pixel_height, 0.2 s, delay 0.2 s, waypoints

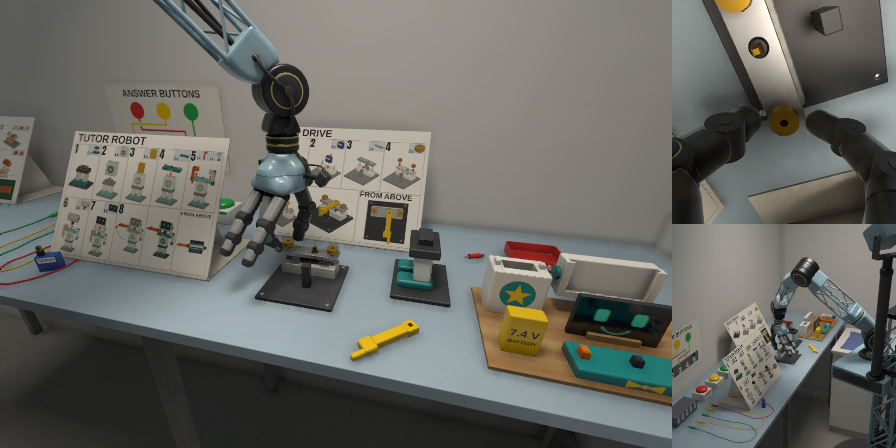R -98 286 576, -1 100 -1, -59 -1 -81, 34, tips 0 -30 176, 30 125 157, 0 28 178, -30 125 157. Base. Camera 369, 0 41 91, 100 0 0

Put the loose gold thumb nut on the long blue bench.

R287236081500499500496t500503500i500500500m500497500r500500500
